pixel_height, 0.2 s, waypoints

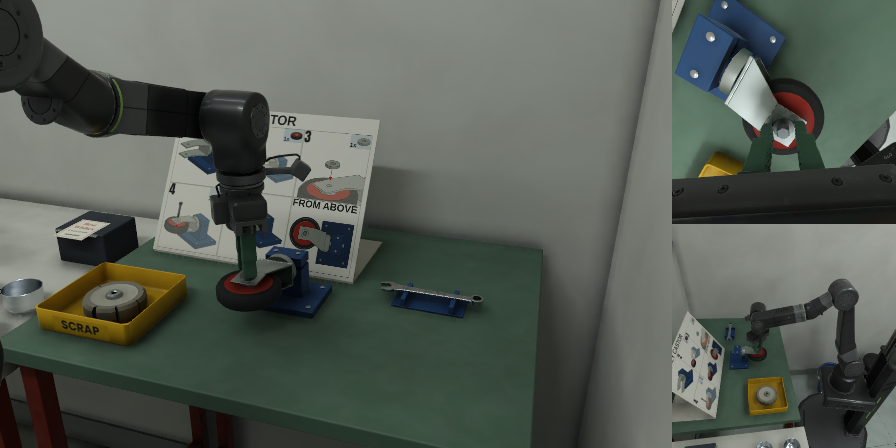R -134 411 836, 0 100 0, 34 0 -94, 23. Base. Camera 518, 0 38 92, 100 0 0

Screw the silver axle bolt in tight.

R246264107500500500477 B500500500
